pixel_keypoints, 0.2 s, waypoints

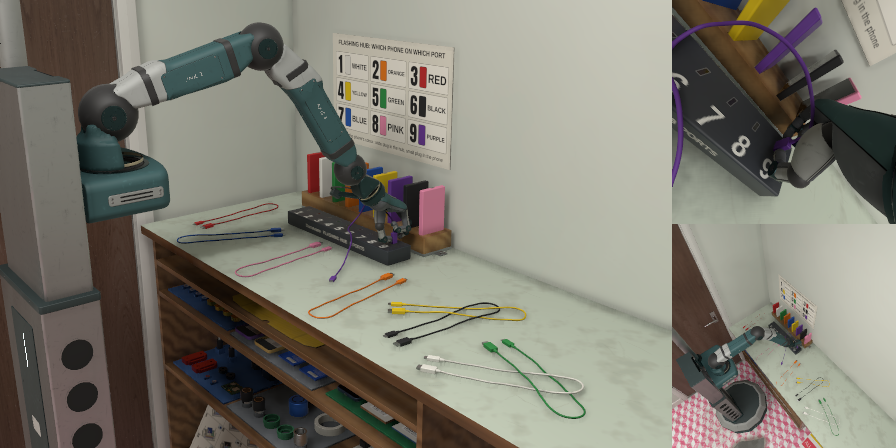R 147 44 2031, 16 96 21, 79 -25 56, 10, tips 17 29 107, 18 64 108, 6 43 72. Base. Camera 732, -1 -95 -32

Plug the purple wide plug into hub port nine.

R553449494556524492567518494t500501500i500499500m500501505 B500500500
